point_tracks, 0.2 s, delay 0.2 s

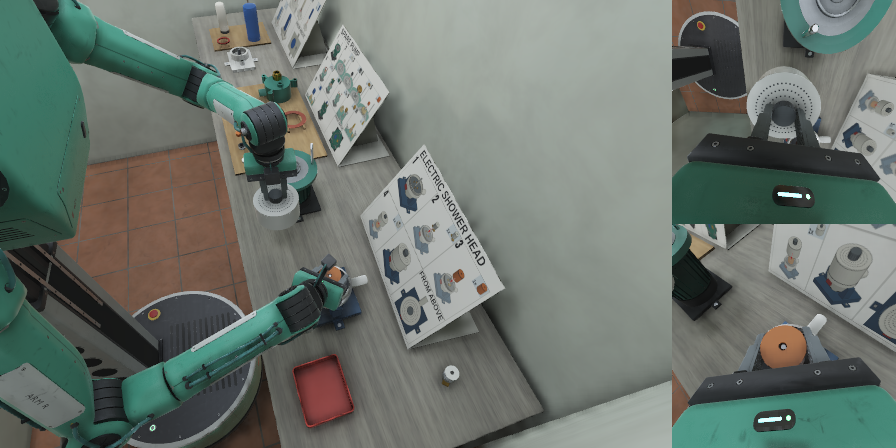R -8 124 919, 32 -20 93, 91 35 -23, 53. L -148 -74 909, -3 60 80, 98 -14 13, 33. Base. Camera 915, 3 -59 -81
0: (313.4, 291.4, 0.807)
1: (318.3, 267.8, 0.927)
2: (345.1, 279.3, 0.910)
10: (268.5, 155.9, 0.813)
11: (285.1, 191.2, 0.913)
12: (263.3, 193.9, 0.905)
base: (0.000, 0.000, 0.000)

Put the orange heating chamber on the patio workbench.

0: (311.2, 280.4, 0.765)
1: (318.6, 258.0, 0.884)
2: (342.9, 268.2, 0.869)
10: (268.5, 155.9, 0.812)
11: (278.3, 192.0, 0.910)
12: (270.0, 193.0, 0.907)
